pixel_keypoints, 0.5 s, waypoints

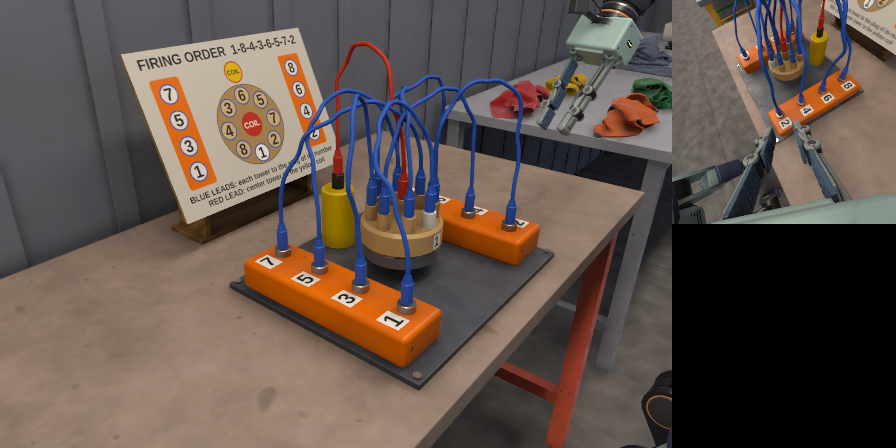R 383 -182 971, -49 87 6, -54 -36 76, 32. Base. Camera 1311, 0 -89 -45

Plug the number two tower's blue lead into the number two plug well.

R763221499739318500715309500 B500500500
